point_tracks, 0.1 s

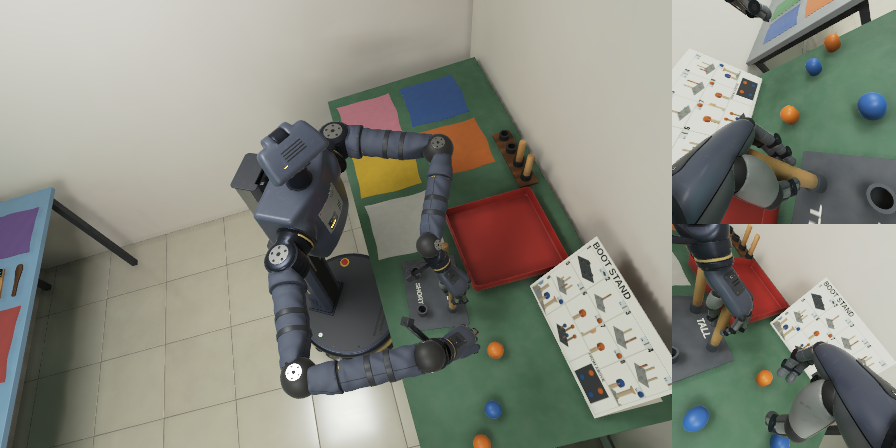R 327 327 1196, 21 50 84, 79 -59 15, 45, tips 15 17 124, 24 77 125, 6 77 125, -10 40 66, -21 39 60. L 366 229 1393, 21 50 84, -64 -58 50, 15, tips 16 -28 125, 24 -56 125, 7 -60 125, -10 -43 56, -22 -42 51. Base. Camera 1489, -21 -50 -84
0: (457.0, 331.2, 1.095)
1: (447.1, 352.0, 1.191)
2: (465.1, 336.6, 1.201)
3: (0.015, 0.017, 0.124)
4: (0.024, 0.077, 0.125)
5: (0.006, 0.077, 0.125)
6: (-0.010, 0.040, 0.066)
7: (-0.021, 0.039, 0.060)
10: (451.9, 281.2, 1.292)
11: (447.2, 292.2, 1.402)
12: (455.8, 299.6, 1.385)
13: (0.016, -0.028, 0.125)
14: (0.024, -0.056, 0.125)
15: (0.007, -0.060, 0.125)
16: (-0.010, -0.043, 0.056)
17: (-0.022, -0.042, 0.051)
base: (0.000, 0.000, 0.000)

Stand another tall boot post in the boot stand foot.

0: (457.0, 330.9, 1.095)
1: (447.2, 351.7, 1.191)
2: (465.1, 336.5, 1.201)
7: (-0.021, 0.039, 0.059)
10: (452.2, 280.7, 1.290)
11: (449.3, 293.3, 1.396)
12: (454.4, 297.7, 1.386)
13: (0.017, -0.047, 0.119)
14: (0.022, -0.049, 0.123)
15: (0.006, -0.053, 0.123)
16: (-0.011, -0.042, 0.056)
17: (-0.021, -0.041, 0.051)
